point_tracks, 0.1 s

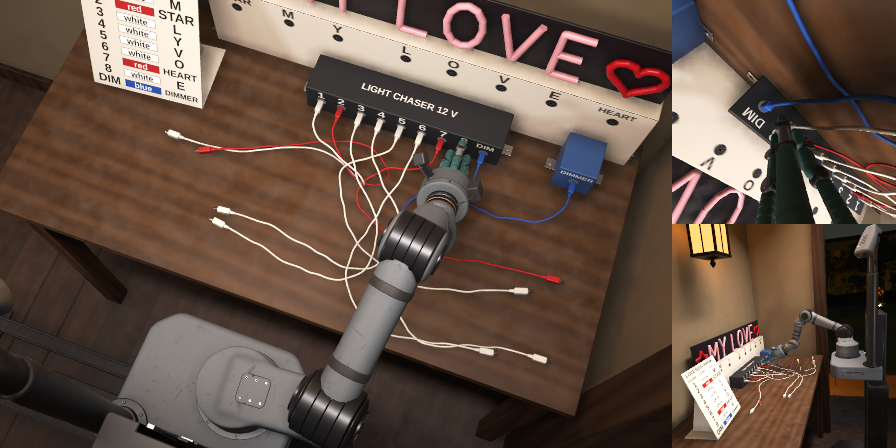R 260 -148 1629, 29 -56 77, -16 77 62, 26. Base. Camera 1522, -1 -36 -93
0: (448.1, 182.5, 1.536)
1: (461.1, 143.8, 1.615)
2: (455.4, 161.6, 1.643)
base: (0.000, 0.000, 0.000)

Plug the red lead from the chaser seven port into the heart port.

0: (448.0, 183.0, 1.531)
1: (461.0, 144.2, 1.610)
2: (455.2, 162.1, 1.638)
